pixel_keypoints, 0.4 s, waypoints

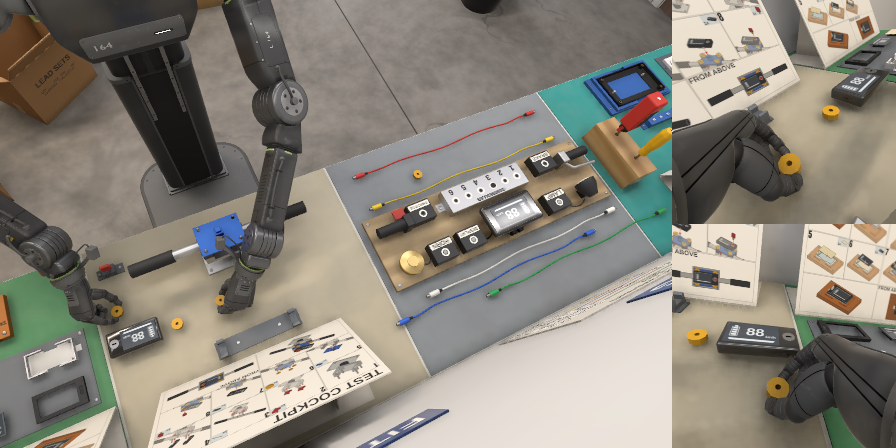R -496 196 958, 41 35 84, 1 92 -39, 12, tips 13 21 105, 13 56 105, 5 36 62, -8 34 56, -18 33 50. L -266 177 989, -58 32 75, 0 -92 39, 13, tips 13 -21 104, 13 -57 105, 6 -37 63, -8 -34 56, -17 -33 50. Base. Camera 1015, 9 -39 -92

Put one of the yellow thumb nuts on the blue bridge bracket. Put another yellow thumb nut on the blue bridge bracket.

R230612500281622497279635502t502520494i503480493m500500497r500500498l501500498 L407597500386606497385619502t503472490i504527489m500500496r500500497l500500497 B500500500
